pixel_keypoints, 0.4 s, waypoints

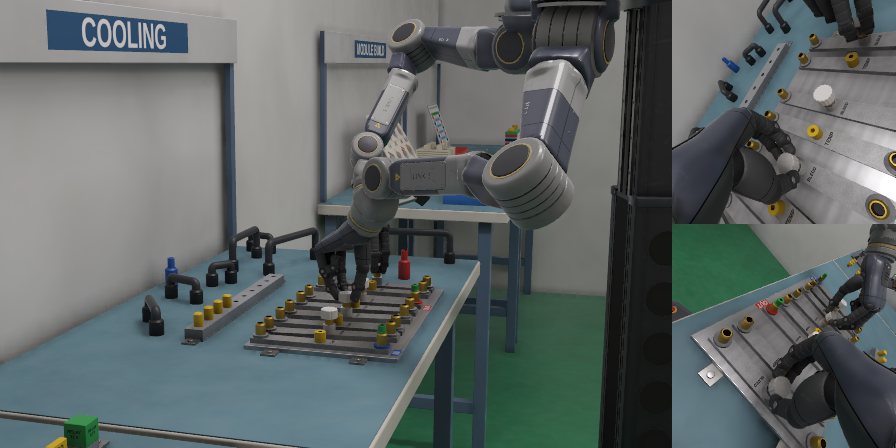R 81 79 1753, 0 98 17, 3 17 -98, 18, tips 14 31 124, 24 63 126, 6 64 125, -10 40 59, -21 40 53. L 20 117 1535, 0 99 16, 66 12 -74, 17, tips 15 -31 124, 24 -62 125, 5 -64 125, -10 -41 57, -21 -40 52. Base. Camera 440, 0 -98 -18

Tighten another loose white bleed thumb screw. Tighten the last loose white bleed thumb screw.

R541468499542557494537560504t502521493i498488497m500490497r499502498l500501498 L511498500512604502509599498t503469487i497515495m500515494r499497498l500498498 B500500500
